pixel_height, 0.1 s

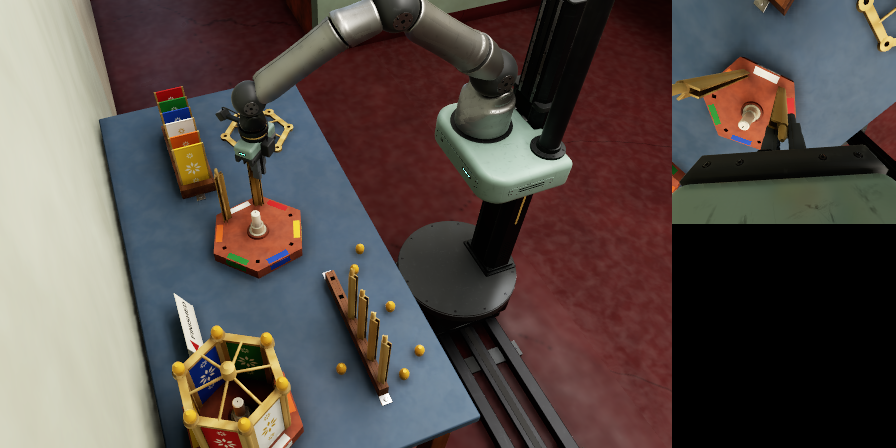R -190 1048 1053, 0 100 0, 43 0 90, 10. Camera 1202, 0 76 64, 100 0 0

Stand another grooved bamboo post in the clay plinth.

R258171154500500500512
